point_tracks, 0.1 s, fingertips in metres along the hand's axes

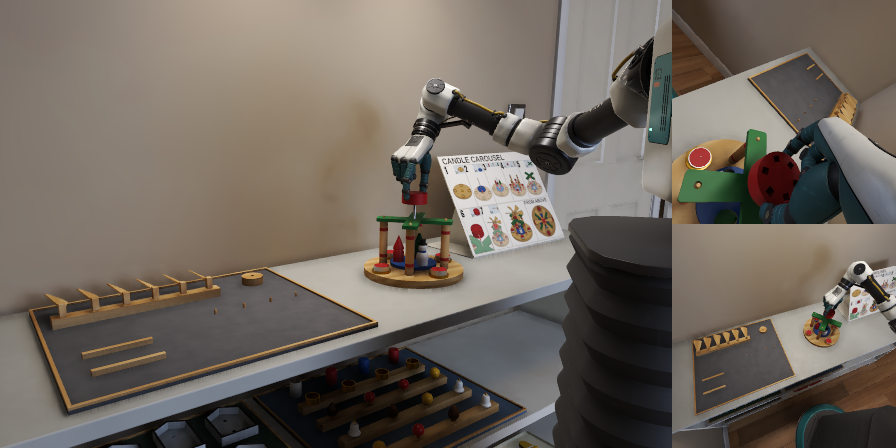R 186 -74 1282, -1 98 19, -64 14 -76, 35, tips 16 12 125, 15 80 126, 6 45 63, -10 43 56, -22 41 51. Base. Camera 1205, 0 -98 -20
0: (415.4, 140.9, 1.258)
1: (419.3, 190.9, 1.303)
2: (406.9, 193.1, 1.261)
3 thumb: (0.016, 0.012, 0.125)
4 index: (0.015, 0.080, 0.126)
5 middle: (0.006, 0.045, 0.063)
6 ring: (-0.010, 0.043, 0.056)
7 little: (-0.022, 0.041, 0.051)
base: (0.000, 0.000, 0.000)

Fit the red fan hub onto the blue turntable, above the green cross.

0: (415.4, 142.0, 1.260)
1: (417.7, 192.2, 1.298)
2: (408.8, 193.9, 1.267)
3 thumb: (0.016, 0.024, 0.123)
4 index: (0.016, 0.069, 0.125)
5 middle: (0.006, 0.044, 0.063)
6 ring: (-0.010, 0.042, 0.056)
7 little: (-0.021, 0.041, 0.052)
